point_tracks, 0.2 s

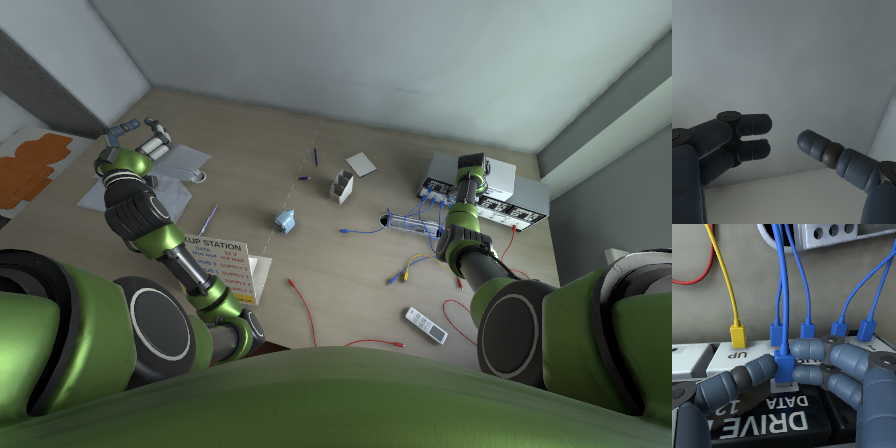R 510 -97 954, -5 35 94, -95 -32 7, 9, tips 0 -13 128, 12 14 130, -12 13 130. L -432 -232 507, 9 -94 33, -99 -12 -6, 20, tips 0 19 129, 12 -18 130, -12 -18 130. Base. Head 0 62. Camera 1654, -1 -46 -89
0: (472.4, 186.0, 0.842)
1: (458.1, 201.3, 0.953)
2: (451.4, 199.1, 0.955)
3: (0.000, -0.013, 0.128)
4: (0.012, 0.014, 0.130)
5: (-0.012, 0.013, 0.130)
10: (122.8, 165.7, 0.467)
11: (135.4, 119.3, 0.506)
12: (153.6, 121.8, 0.509)
13: (0.000, 0.019, 0.129)
14: (0.012, -0.018, 0.130)
15: (-0.012, -0.018, 0.130)
base: (0.000, 0.000, 0.000)
head: (-0.001, 1.081)

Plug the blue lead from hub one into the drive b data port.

0: (472.6, 185.0, 0.843)
1: (457.2, 199.9, 0.955)
2: (452.6, 198.4, 0.956)
3: (0.000, -0.001, 0.121)
4: (0.012, 0.001, 0.122)
5: (-0.012, 0.001, 0.123)
10: (123.0, 165.7, 0.467)
11: (135.5, 119.3, 0.506)
12: (153.8, 121.8, 0.509)
head: (-0.002, 1.081)
